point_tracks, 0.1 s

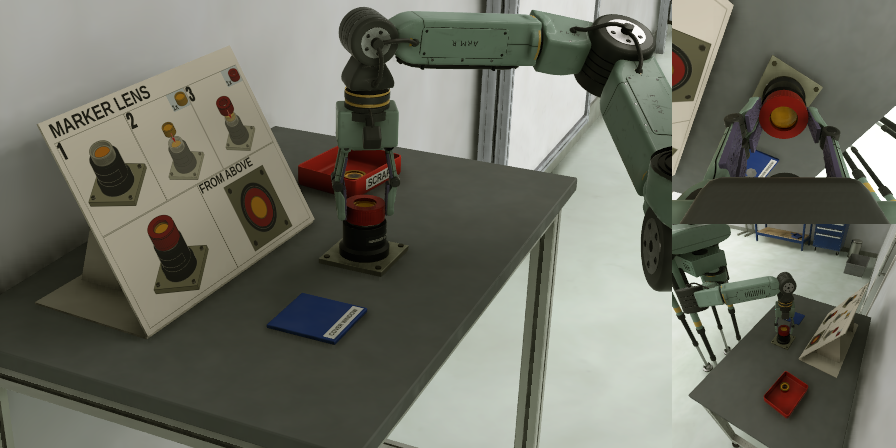R 42 -30 1618, -1 91 41, 100 -2 6, 56. Camera 727, 0 -91 -41
0: (365.7, 123.2, 1.568)
1: (338.0, 202.5, 1.615)
2: (390.5, 201.4, 1.620)

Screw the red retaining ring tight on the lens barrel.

0: (365.9, 123.7, 1.569)
1: (343.1, 198.5, 1.631)
2: (386.0, 206.1, 1.607)
